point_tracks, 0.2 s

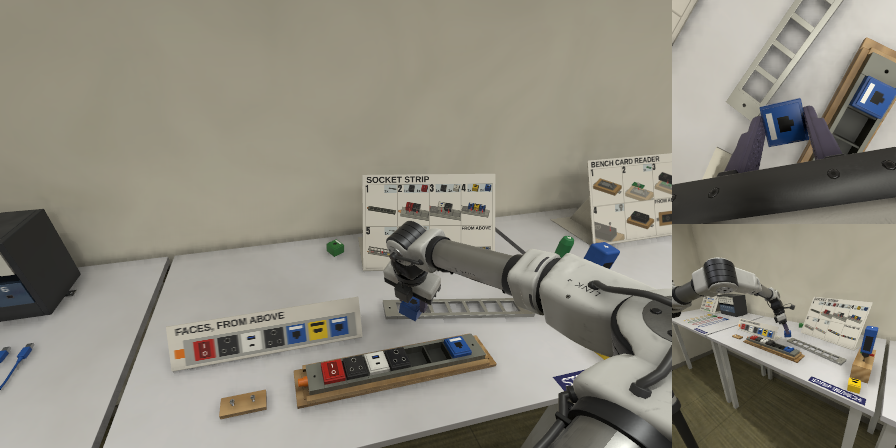R 182 182 729, 22 66 72, 77 34 -54, 43. Base. Camera 645, 0 -85 -53
0: (410.1, 272.7, 0.642)
1: (400.3, 294.1, 0.746)
2: (424.5, 306.7, 0.712)
base: (0.000, 0.000, 0.000)

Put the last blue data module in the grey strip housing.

0: (410.0, 278.2, 0.628)
1: (405.6, 300.9, 0.728)
2: (424.7, 314.0, 0.694)
